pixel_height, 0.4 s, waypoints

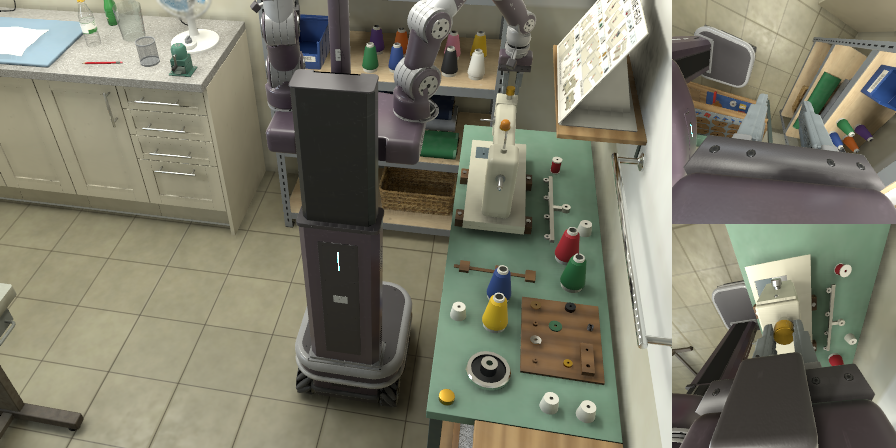R 493 1108 1820, 0 100 0, 98 0 -19, 27. L -195 993 1977, -1 99 14, -1 -14 99, 44. Base. Camera 1418, -3 67 74, 100 4 0

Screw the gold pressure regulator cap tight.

R510088310500597500473 L287038425500500500500 B500500500
